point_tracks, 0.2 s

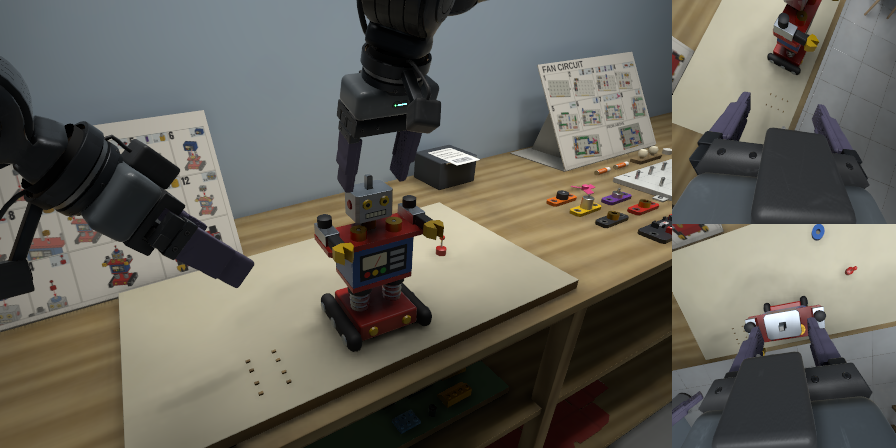R 47 -64 506, -9 70 71, 92 -22 33, 64. L -123 24 399, 52 47 72, 65 33 -68, 90. Base. Camera 430, -4 -88 -47
0: (390.2, 80.6, 0.421)
1: (341.7, 178.0, 0.492)
2: (401.4, 166.1, 0.520)
10: (95.0, 181.8, 0.313)
11: (237.0, 270.4, 0.362)
12: (187.4, 228.5, 0.437)
base: (0.000, 0.000, 0.000)

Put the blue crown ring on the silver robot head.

0: (392.7, 59.9, 0.444)
1: (345.1, 155.4, 0.515)
2: (401.4, 144.7, 0.544)
10: (95.2, 181.6, 0.313)
11: (237.1, 270.2, 0.362)
12: (187.5, 228.2, 0.437)
